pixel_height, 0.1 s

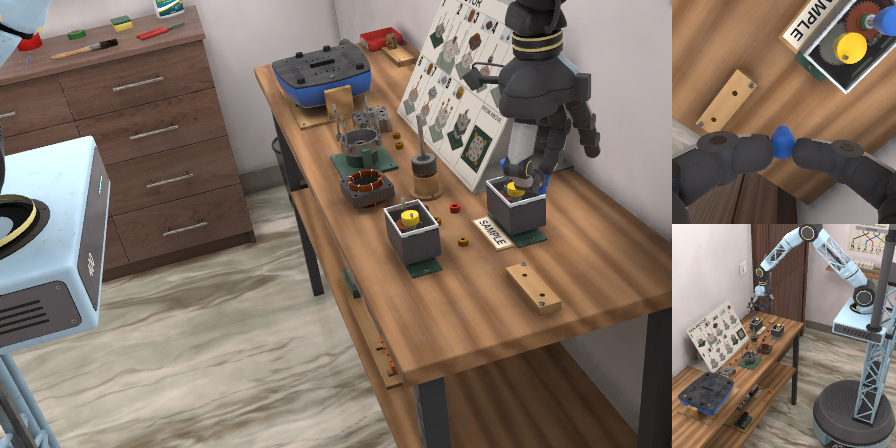R 205 478 845, 1 100 0, 62 -1 79, 12, tips 0 -19 158, 30 100 174, 0 16 160, -30 104 172. Camera 615, -8 51 86, 99 16 0

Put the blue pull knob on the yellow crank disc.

R502165153501519501488t500504499i500497501m500495498r500495503
